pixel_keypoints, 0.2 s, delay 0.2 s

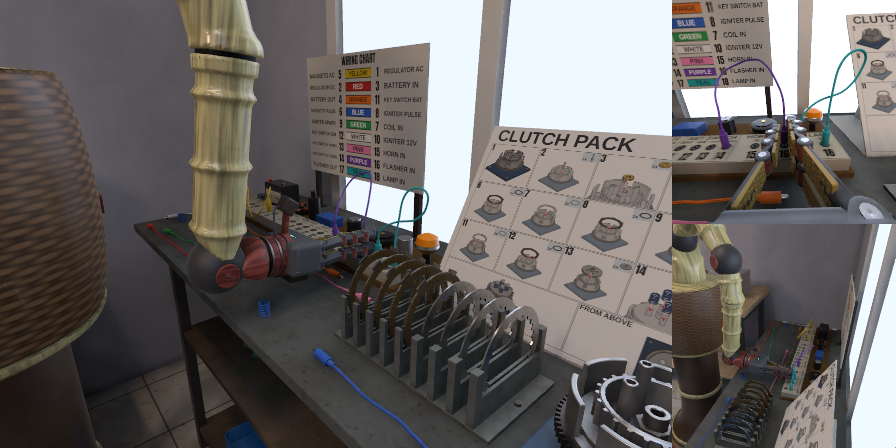R 47 29 755, 78 -11 61, 62 22 -75, 11. Camera 330, -3 -95 -31

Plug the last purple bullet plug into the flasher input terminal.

R469547504519530499526534509
